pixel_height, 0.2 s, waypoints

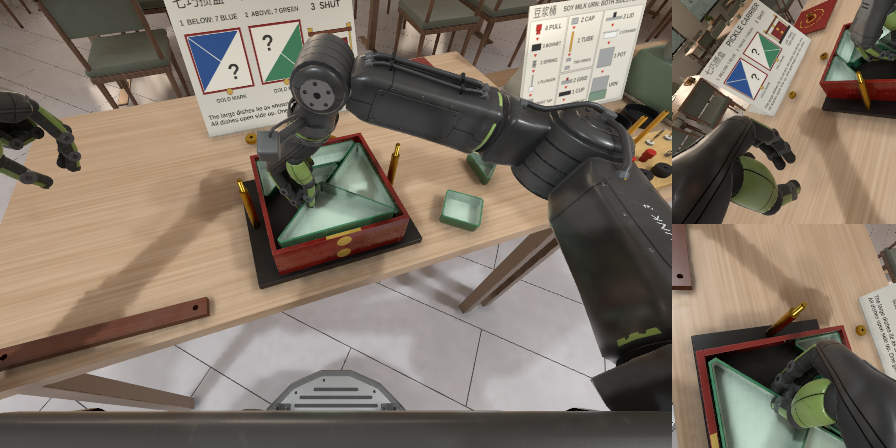R -51 395 325, 29 94 -18, -83 34 44, 0, tips 15 40 124, 23 54 126, 5 54 125, -10 43 56, -22 42 51. L -366 274 276, 1 100 0, -37 0 -93, 19, tips 15 -30 124, 24 -64 125, 7 -64 126, -10 -40 66, -22 -39 60. Base. Head 0 55. Camera 497, 0 82 57, 100 0 0

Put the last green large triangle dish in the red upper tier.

R307204091500500500500t503522491i498489495m500492496r500500500l501500500 L052168223500500500499t500500500i500500500m500499500r500500500l501500500 B500500500
